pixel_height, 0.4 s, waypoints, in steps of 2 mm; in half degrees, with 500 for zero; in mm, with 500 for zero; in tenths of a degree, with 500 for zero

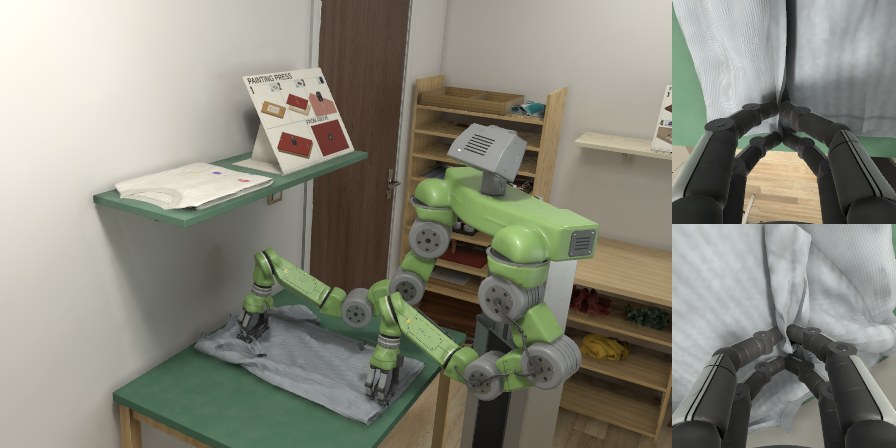R -215 1019 1826, -19 98 -3, -86 -18 -49, 0, tips 18 -7 148, 18 9 148, -18 5 147, -18 -5 147. L 174 1023 1530, -8 99 -13, 58 16 80, 0, tips 18 2 146, 18 -12 147, -18 -9 147, -18 6 147. Base. Camera 1854, 2 33 94, 100 -5 0

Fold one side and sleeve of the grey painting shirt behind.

R250334418501499499500t501517491i500474486m500478488r500521488 L379395416500500500501t500471479i500543469m500543468r500459467 B499500500
